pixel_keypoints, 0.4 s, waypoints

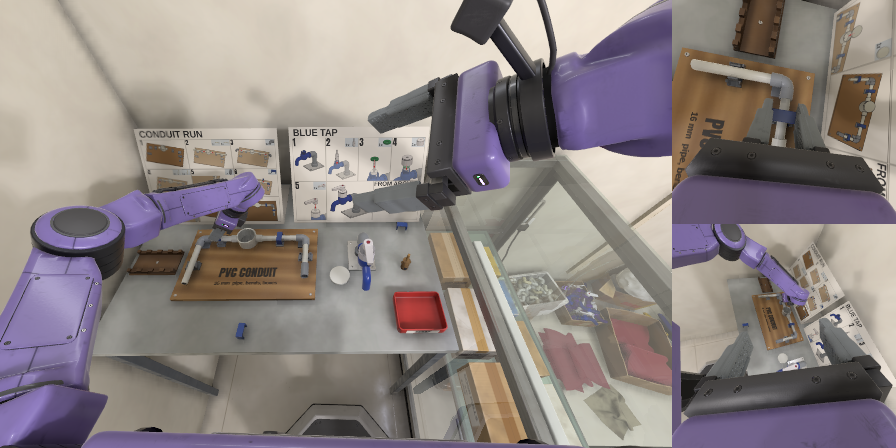R 45 -72 295, -72 7 69, 19 -94 30, 94. L -355 22 788, -62 51 60, -1 -77 64, 32. Base. Camera 677, 0 -64 -77

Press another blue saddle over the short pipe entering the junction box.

R662349498 L396478506383503501379518511 B500500500
